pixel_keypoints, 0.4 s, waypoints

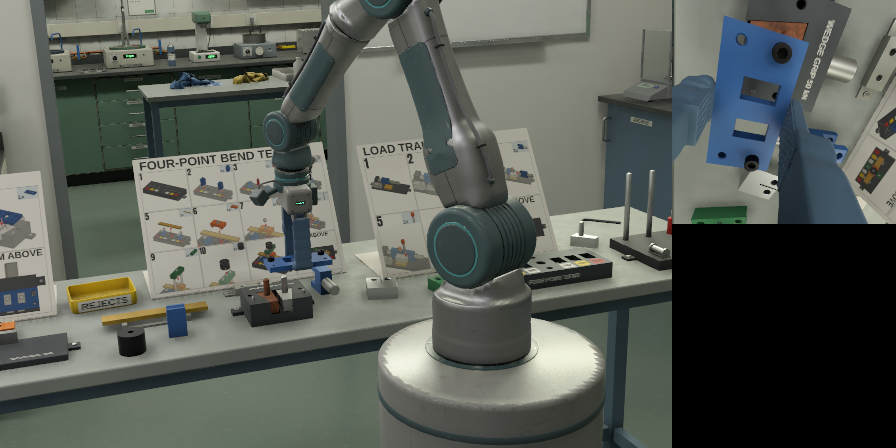R -80 57 1706, 1 93 37, -29 -35 89, 56. Base. Camera 637, -4 -96 -28

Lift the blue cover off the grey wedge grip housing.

R501468500508566502498547496 B500500500
